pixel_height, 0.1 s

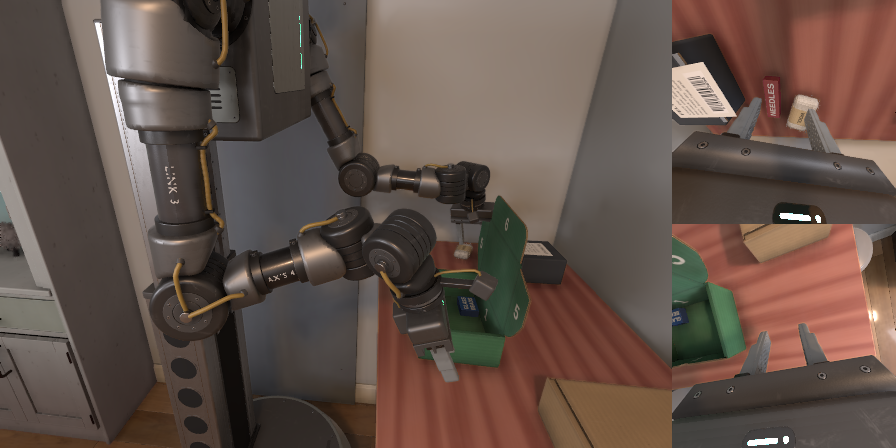R 166 385 406, 41 91 2, -16 10 -98, 40. L 405 439 931, 24 96 13, -84 14 52, 62. Base. Camera 513, 0 38 92, 100 0 0

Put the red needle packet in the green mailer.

R447358128 L484244056498479502500 B500500500
